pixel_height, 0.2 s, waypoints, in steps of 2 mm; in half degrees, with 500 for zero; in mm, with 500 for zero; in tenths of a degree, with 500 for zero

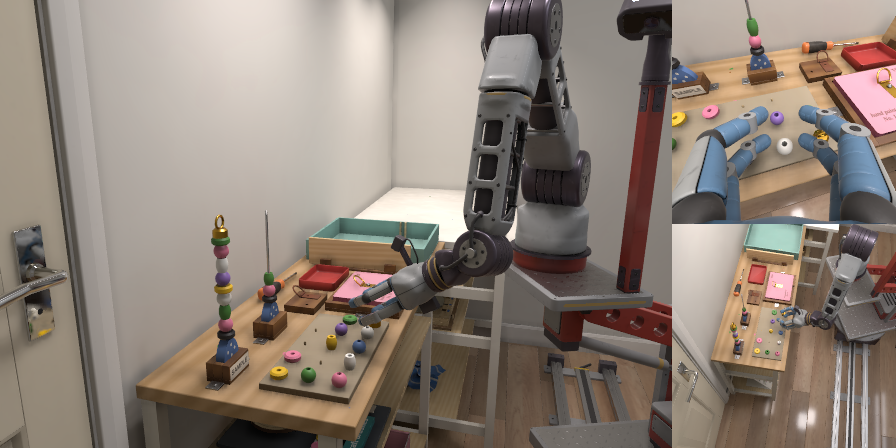R 56 387 935, -72 54 44, 53 1 85, 33, tips 18 -25 147, 18 25 147, -18 25 147, -18 -24 146. Base. Camera 1243, 0 24 97, 100 1 0

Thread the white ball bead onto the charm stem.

R365315418500500500501t500500500i500499500m500500500r500501500 B500500500
